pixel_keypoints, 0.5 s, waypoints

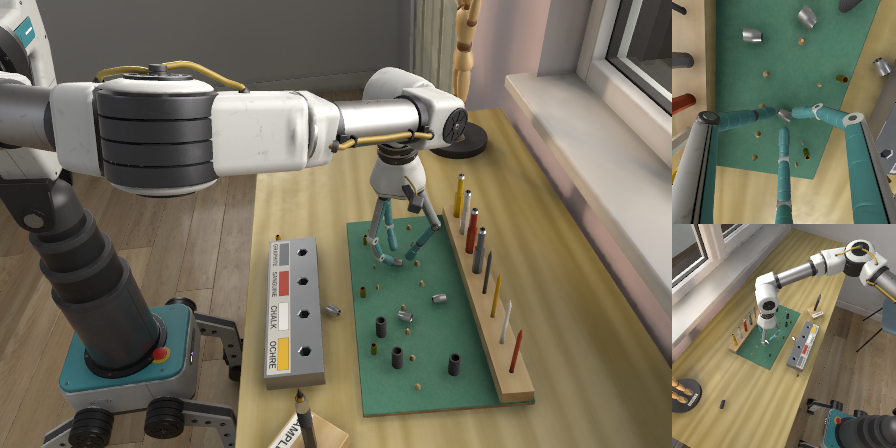R 107 50 901, 8 75 65, -96 -13 26, 24, tips 0 -19 199, 16 9 199, -16 9 199. Base. Camera 1411, -8 -76 -65

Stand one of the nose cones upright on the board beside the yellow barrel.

R560478520574559517547553518t500499501i502501501m498501501 B500500500
